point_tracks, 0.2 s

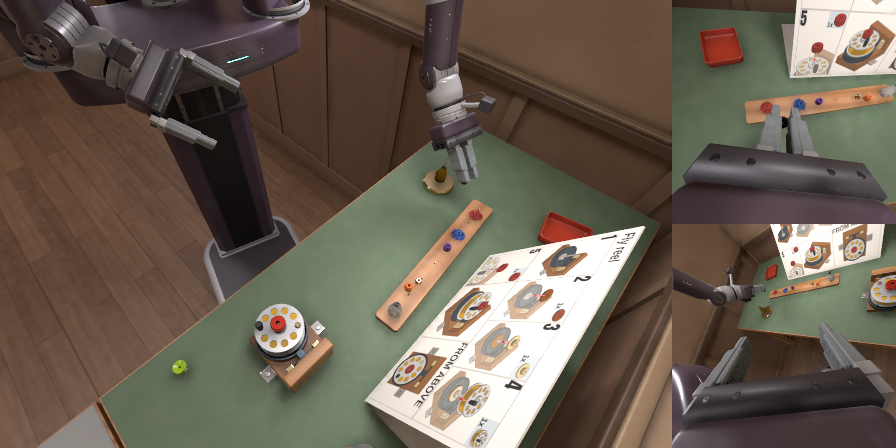R -188 -179 559, 84 34 43, -31 94 -16, 94. L 287 -108 758, 35 91 22, -86 41 -30, 13. Base. Camera 676, 1 -59 -81
0: (138.4, 72.6, 0.508)
1: (231.1, 81.2, 0.568)
2: (205.7, 143.9, 0.550)
10: (451.2, 120.3, 0.731)
11: (460.5, 176.6, 0.753)
12: (471.9, 171.1, 0.763)
base: (0.000, 0.000, 0.000)

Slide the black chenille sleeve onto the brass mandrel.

0: (138.4, 72.5, 0.508)
1: (231.1, 81.2, 0.568)
2: (205.6, 143.9, 0.550)
10: (449.7, 96.1, 0.738)
11: (455.9, 153.1, 0.758)
12: (466.8, 149.4, 0.766)
